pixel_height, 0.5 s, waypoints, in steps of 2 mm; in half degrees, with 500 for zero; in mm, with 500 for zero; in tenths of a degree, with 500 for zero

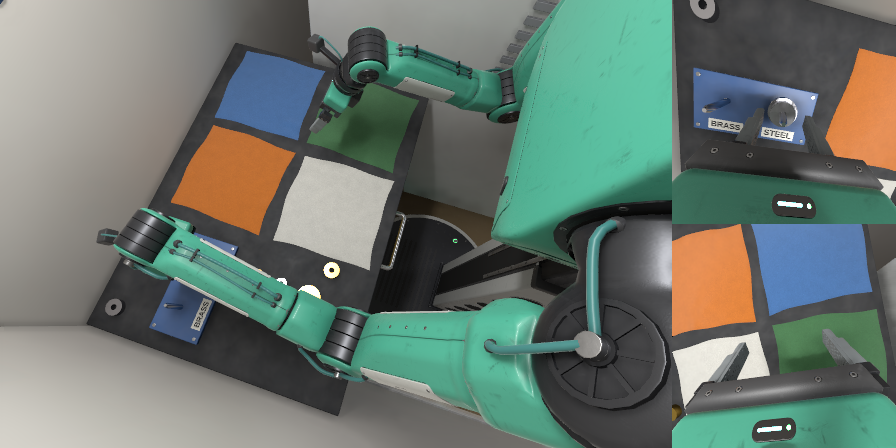R -26 657 496, -41 90 14, 34 1 94, 110. L -332 695 143, -18 98 6, 28 -1 96, 58. Base. Camera 1606, 0 96 30, 100 0 0

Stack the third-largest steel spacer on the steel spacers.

R323107474 L152267464500474512500
